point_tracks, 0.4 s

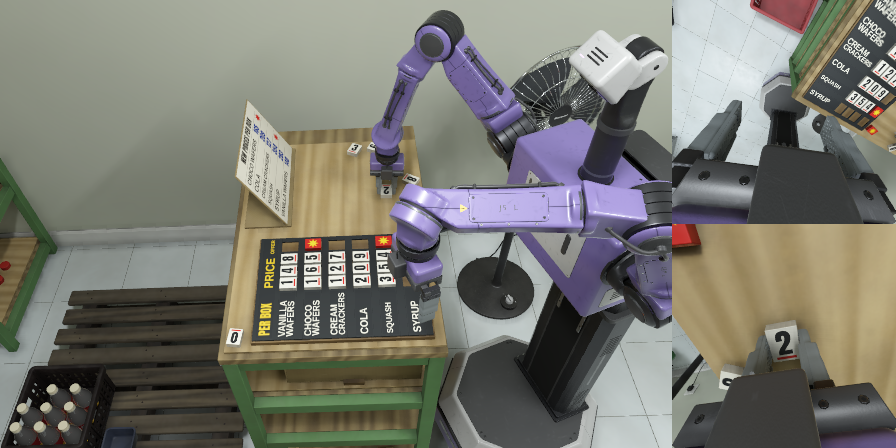R 150 -106 1733, 5 66 75, -100 -2 8, 33. L 137 121 1034, 5 66 75, -35 -69 63, 94. Base. Camera 1262, -5 -66 -75
0: (386.1, 157.2, 1.643)
1: (394.3, 187.6, 1.730)
2: (376.5, 187.3, 1.735)
10: (416.1, 248.3, 0.944)
11: (398.8, 267.3, 1.070)
12: (426.9, 316.3, 0.998)
base: (0.000, 0.000, 0.000)

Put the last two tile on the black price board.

0: (386.1, 154.5, 1.635)
1: (392.7, 185.1, 1.722)
2: (378.2, 185.0, 1.726)
10: (416.2, 248.1, 0.944)
11: (398.8, 267.2, 1.070)
12: (426.9, 316.2, 0.998)
